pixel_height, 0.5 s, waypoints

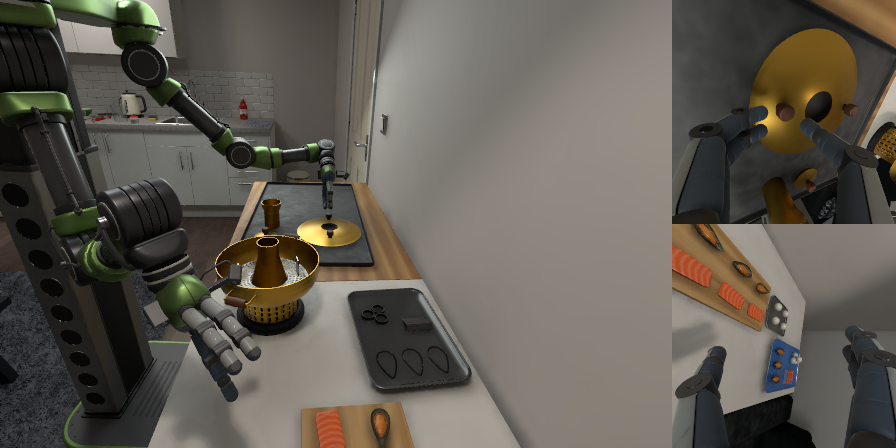R -109 336 280, 67 46 -58, 27 -88 -38, 126, tips 0 -75 146, 12 74 147, -12 74 147. L -8 469 1178, 5 90 -43, 12 -43 -89, 35, tips 0 27 146, 12 -26 146, -12 -25 147. Camera 547, 2 42 91, 100 -4 0

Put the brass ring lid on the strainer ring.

R233374209500500500500i500500500m500500500 L328214042500500500501t500500500i500500500m500500500
